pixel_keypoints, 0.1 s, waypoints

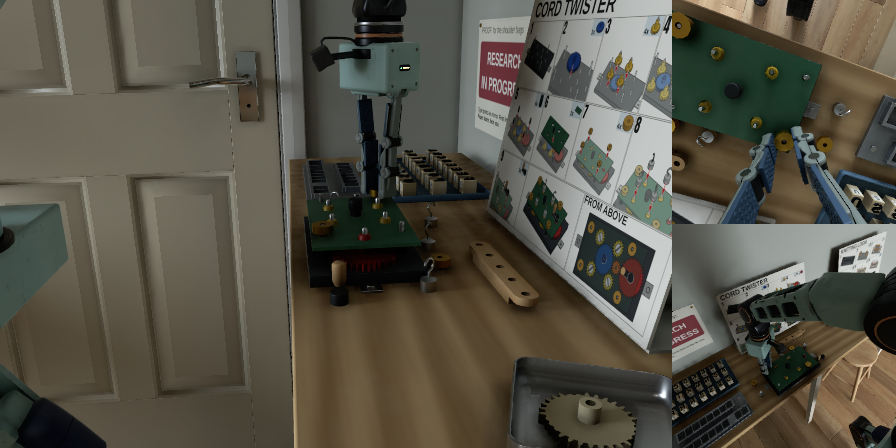R 59 -61 828, 2 95 31, -62 -23 75, 22. Base. Camera 261, -2 -95 -30

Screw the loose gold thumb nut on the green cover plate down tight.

R541301500550436504533430496 B500500500
